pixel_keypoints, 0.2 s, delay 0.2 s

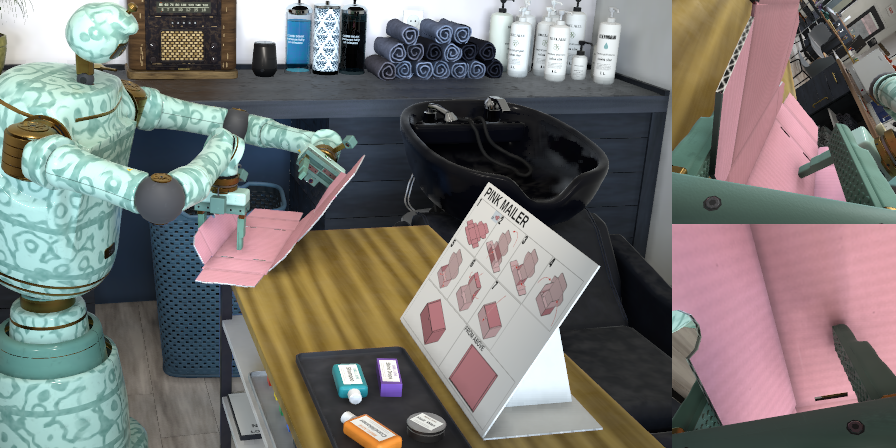R -251 39 2130, -6 95 32, 99 10 -12, 72. L -42 -89 2212, -8 47 -88, -78 -58 -24, 73. Base. Camera 741, 4 -95 -32

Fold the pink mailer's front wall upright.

R385452501366527501404533501 L467389498437413502483441498 B500500500
